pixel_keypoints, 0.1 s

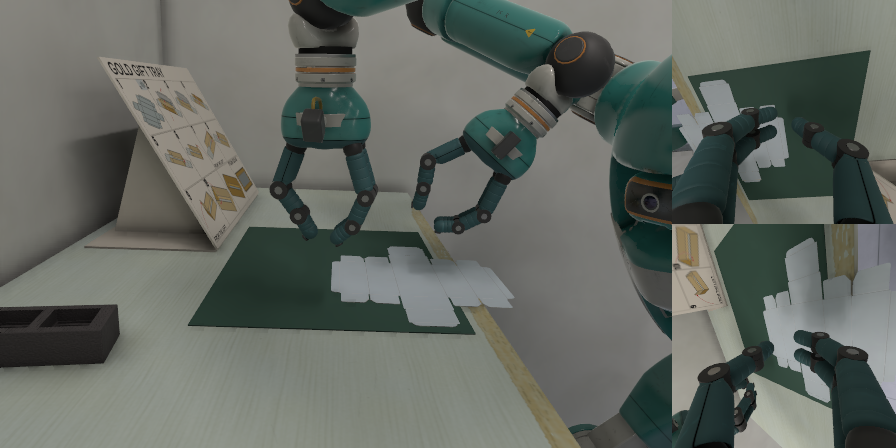R 124 -17 662, -65 70 31, 74 67 3, 21, tips 0 -20 145, 12 19 147, -12 19 147. L -12 4 554, -1 95 30, -98 -6 17, 15, tips 0 17 144, 12 -15 146, -12 -15 145. Base. Camera 234, 3 -97 -25

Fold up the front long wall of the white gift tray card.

R668372502585458502612494502t500500500i500501500m500501500 L493329503472497503510501501t500503502i500496501m500496501 B462475536
